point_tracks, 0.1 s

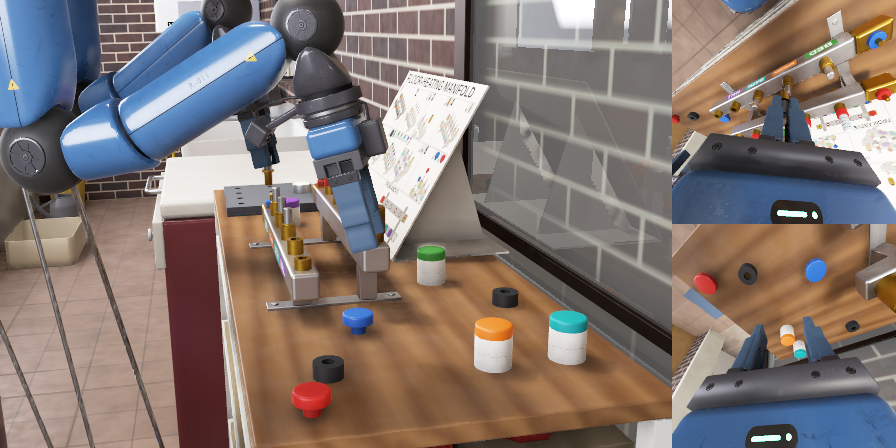R 32 8 836, 28 94 20, 16 -25 96, 52. L -106 -99 1172, 25 96 12, 49 -23 84, 10. Base. Camera 1261, -2 -97 -25
0: (334.4, 122.3, 0.812)
1: (360.9, 239.4, 0.802)
2: (369.0, 222.1, 0.870)
10: (243.8, 78.9, 1.158)
11: (270.2, 155.9, 1.185)
12: (258.7, 159.1, 1.160)
base: (0.000, 0.000, 0.000)

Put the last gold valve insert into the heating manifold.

0: (334.4, 122.5, 0.812)
1: (361.0, 239.6, 0.802)
2: (369.1, 222.3, 0.870)
10: (251.5, 80.1, 1.107)
11: (277.0, 161.1, 1.129)
12: (269.1, 163.4, 1.112)
